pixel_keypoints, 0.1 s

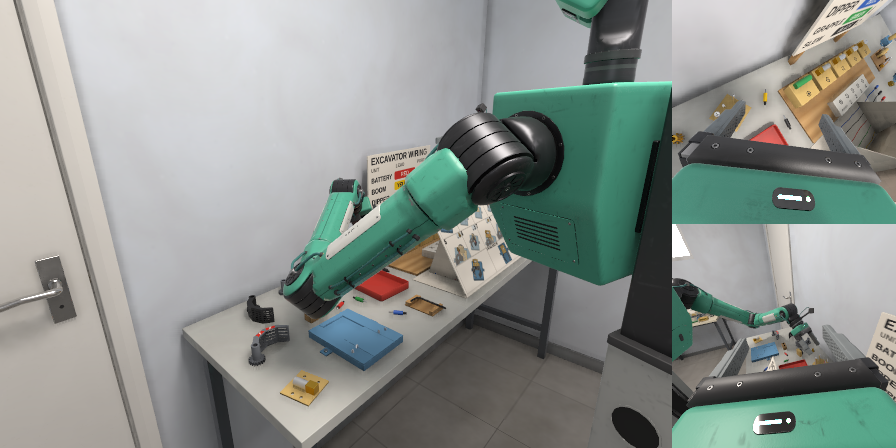R 376 -264 1166, -87 25 -43, -49 -29 82, 110. L 80 4 1205, 26 46 85, 95 -30 -12, 110. Base. Camera 546, -5 -95 -30

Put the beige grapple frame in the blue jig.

R641368500 L516483512538508515501522497 B500500500
